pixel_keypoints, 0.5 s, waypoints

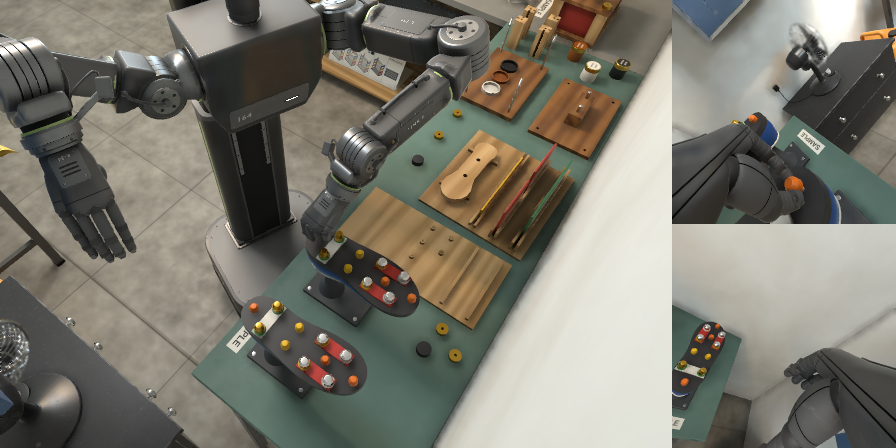R -293 -5 645, -2 55 83, 52 71 -46, 81, tips 13 -10 103, 18 89 104, 3 90 105, -11 90 102, -24 88 86. L -36 19 962, -2 55 83, 72 -57 39, 5, tips 13 -26 105, 13 -50 106, 5 -37 56, -8 -35 50, -18 -34 45. Base. Camera 1015, 2 -55 -83

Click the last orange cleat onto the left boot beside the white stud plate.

R241403500268455500292535500 L480464510484513507477521510t501494498i501506499m500500501r500500500l500500500 B500500500
